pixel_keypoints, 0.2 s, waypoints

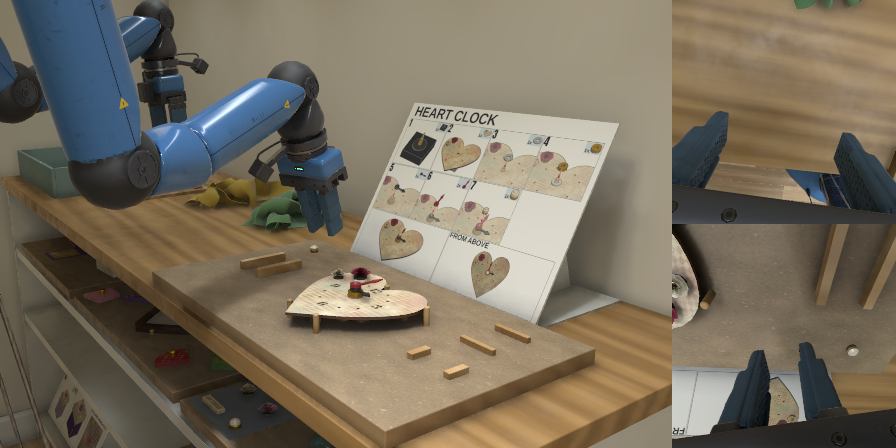R -18 0 1133, 20 87 45, -78 -14 61, 28. L -319 -164 1407, 9 96 27, 54 18 -82, 94. Base. Camera 384, -1 -97 -25

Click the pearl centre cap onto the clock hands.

R472391558494498550470492545 L326280501347377501326369500
